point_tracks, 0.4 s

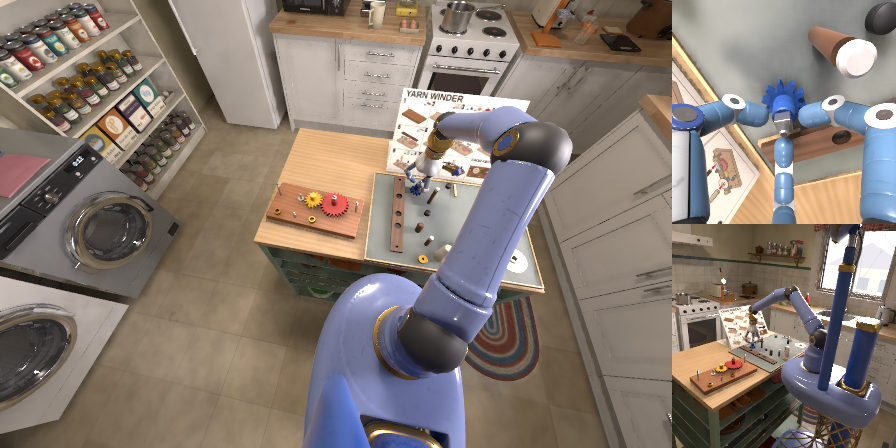R 314 -151 848, 0 50 87, -88 42 -24, 29, tips 0 -23 133, 19 11 132, -20 11 133. Base. Camera 712, 0 -50 -87
0: (429.5, 159.7, 0.744)
1: (423.0, 180.8, 0.854)
2: (412.7, 185.6, 0.842)
3: (0.000, -0.023, 0.133)
4: (0.019, 0.011, 0.132)
5: (-0.020, 0.011, 0.133)
base: (0.000, 0.000, 0.000)

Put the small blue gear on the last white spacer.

0: (426.9, 165.1, 0.765)
1: (420.8, 184.9, 0.875)
2: (410.8, 189.7, 0.864)
5: (-0.020, 0.012, 0.133)
